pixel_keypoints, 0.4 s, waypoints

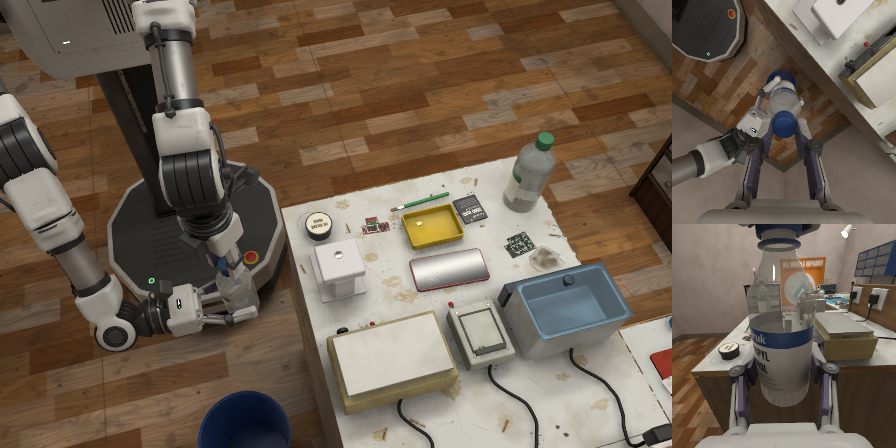R -156 122 1010, 97 -23 12, 26 81 -52, 55. L -170 59 900, 3 53 85, 83 46 -31, 28. Camera 1825, -1 -54 -84

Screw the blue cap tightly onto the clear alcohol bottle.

R341629499406579497413629502 L373492503390563505389546500
